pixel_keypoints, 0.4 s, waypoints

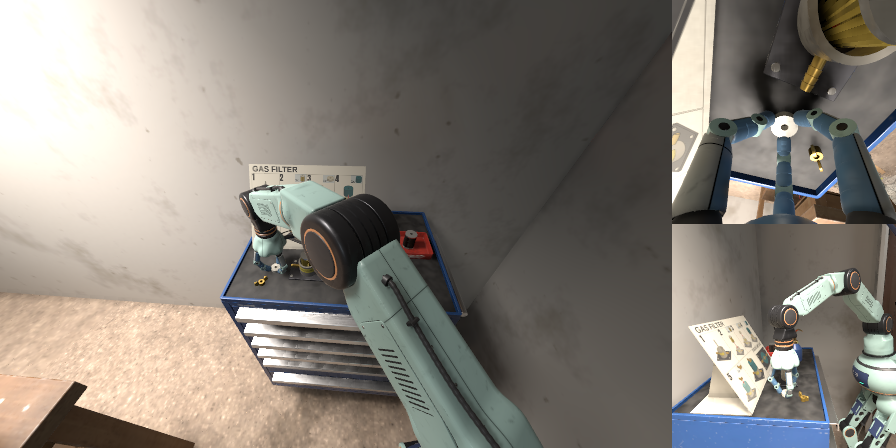R -195 136 726, 0 76 65, -21 63 -74, 26, tips 0 -20 146, 18 11 146, -19 11 146. Base. Camera 589, 0 -76 -65

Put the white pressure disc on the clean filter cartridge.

R432519493441553487437564502t500508497i489494495m511494496 B500500500
